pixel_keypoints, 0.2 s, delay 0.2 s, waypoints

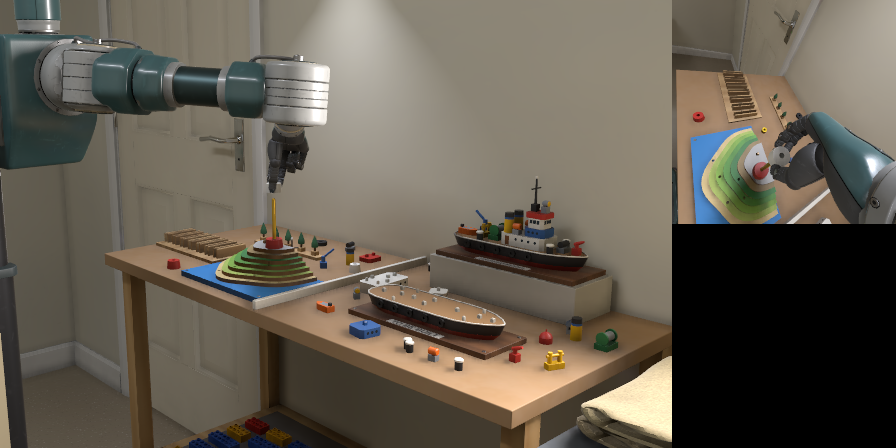R -127 -83 1679, -18 96 21, 5 -21 98, 24, tips 15 25 125, 25 63 126, 6 65 125, -10 43 56, -22 42 51. Base. Camera 1279, 0 -98 -21

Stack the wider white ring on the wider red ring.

R448364502437451506439447497t502516497i497491496m500494497r500500500l500500500 B500500500
